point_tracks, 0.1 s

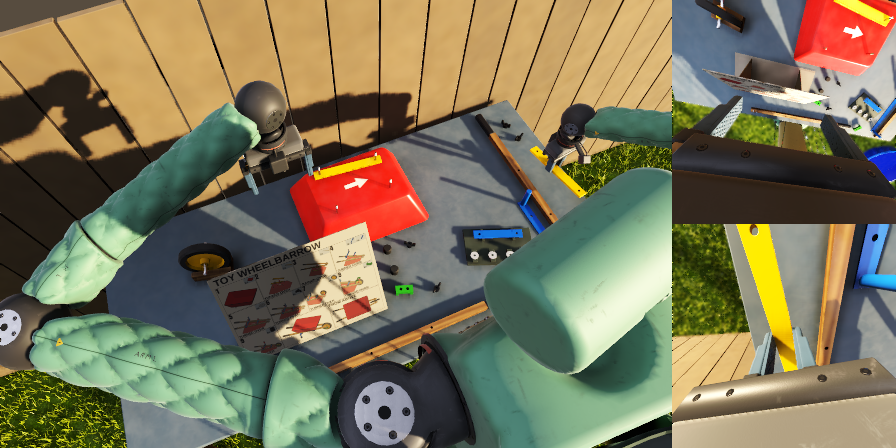R 681 -184 1471, 8 49 87, -86 47 -19, 25. L -113 -95 984, 7 50 86, 93 -34 11, 110. Base. Camera 1303, -8 -50 -87
0: (566.1, 139.6, 1.367)
1: (558.2, 161.2, 1.475)
2: (547.1, 167.5, 1.467)
10: (269.6, 140.1, 0.880)
11: (310.0, 167.4, 0.991)
12: (251.1, 187.6, 0.976)
base: (0.000, 0.000, 0.000)

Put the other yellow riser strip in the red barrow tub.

0: (566.1, 127.3, 1.316)
1: (554.8, 152.6, 1.422)
2: (549.4, 155.2, 1.419)
10: (269.5, 140.3, 0.879)
11: (309.9, 167.5, 0.990)
12: (251.0, 187.8, 0.976)
